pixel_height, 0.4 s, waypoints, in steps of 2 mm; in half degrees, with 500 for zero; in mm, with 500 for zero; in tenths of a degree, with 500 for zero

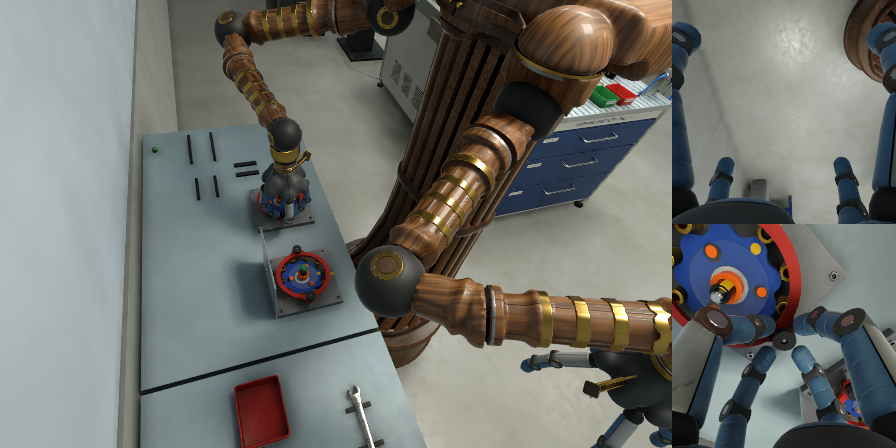R -74 846 744, -1 100 0, 26 1 -97, 32, tips 0 -26 179, 26 0 179, 0 26 179, -26 0 179. L 510 653 178, 0 100 0, -85 0 52, 195, tips 0 110 179, 110 0 179, 0 -110 179, -110 0 179. Base. Camera 1763, 7 77 64, 100 -9 0

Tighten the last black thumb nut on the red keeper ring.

R285210459501406499499t500500500i500500500m500501500r500500500 L590400555 B500500500
